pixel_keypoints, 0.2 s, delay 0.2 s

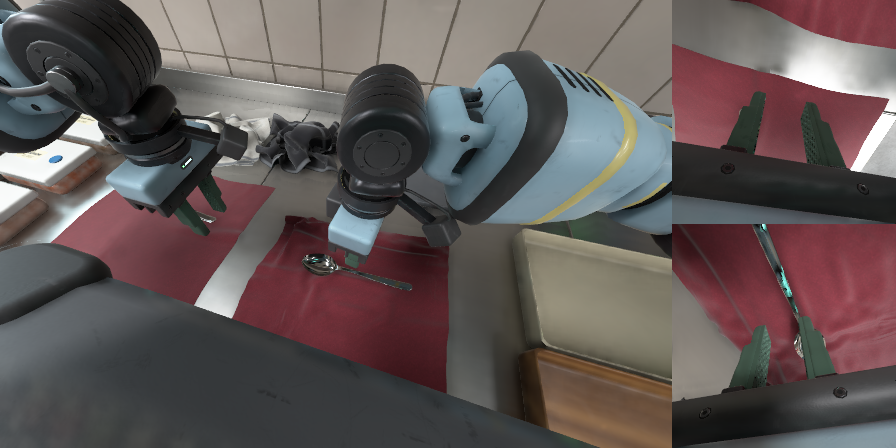R 32 39 371, -3 57 82, -41 74 -53, 28. L -189 -12 362, 0 58 82, -29 78 -55, 35. Base. Head 17 54. Camera 392, 0 -58 -81

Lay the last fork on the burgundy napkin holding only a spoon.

R551409567542478548524506563
